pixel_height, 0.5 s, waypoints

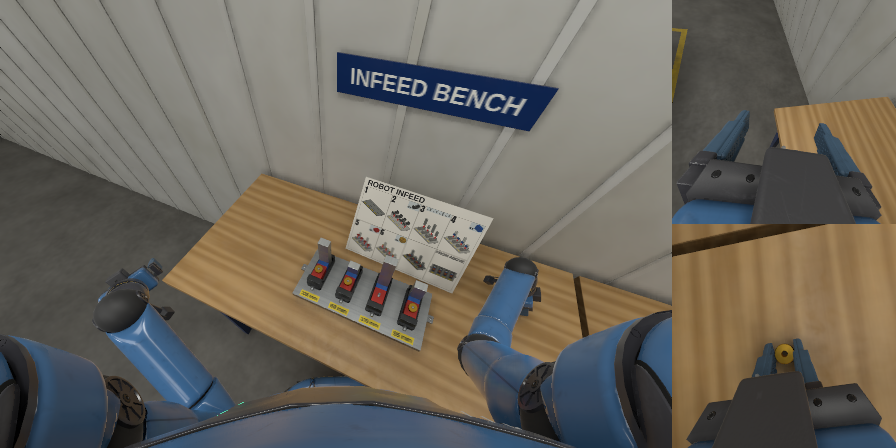R 631 831 279, 46 87 -19, -37 0 -93, 27. L -517 586 274, -56 60 57, 68 -5 73, 94. Base. Camera 851, 0 80 61, 100 0 0

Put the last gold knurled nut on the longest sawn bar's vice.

R526303057499498501473 L134276265 B500500500
